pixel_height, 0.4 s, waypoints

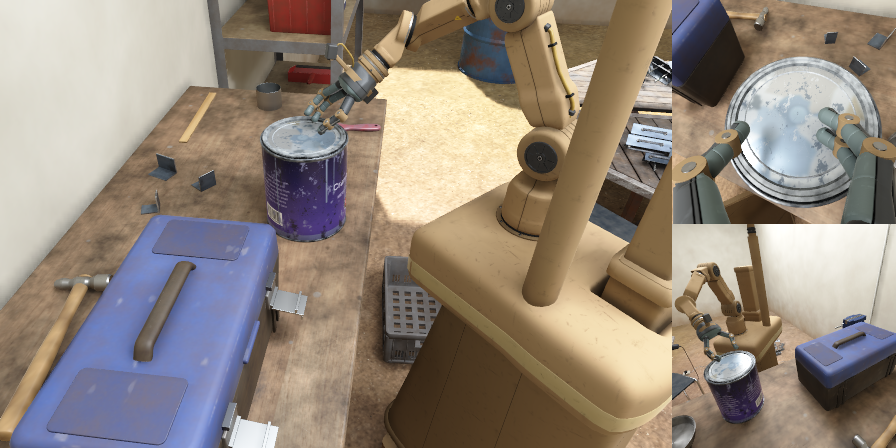R -27 458 888, -72 65 -26, -29 7 96, 55, tips 0 -36 122, 10 34 123, -10 34 123. Camera 690, 1 62 78, 100 -1 0

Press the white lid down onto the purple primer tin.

R312124231500500501501t500500500i500501500m500500500
